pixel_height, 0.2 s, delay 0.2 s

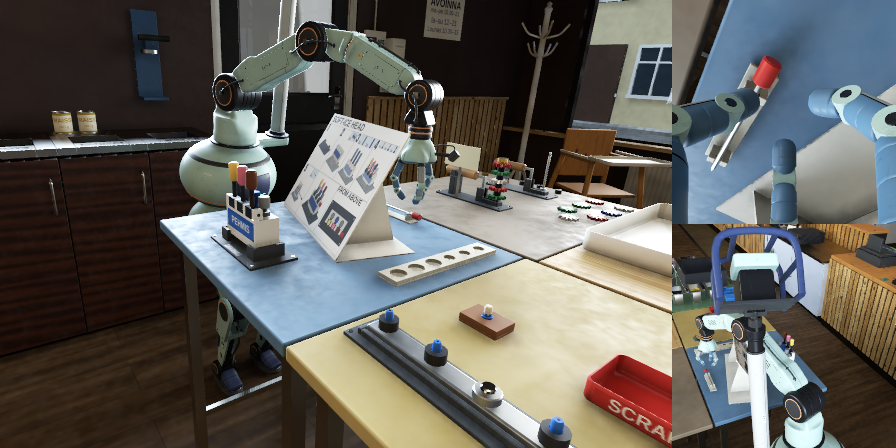R 213 297 1095, 0 100 0, -80 0 -59, 38, tips 0 -27 146, 23 14 147, -23 14 146. Base. Camera 378, 1 33 94, 100 -4 0

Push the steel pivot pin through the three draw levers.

R411201065500500500499t500500500i500500500m500500500 B500500500
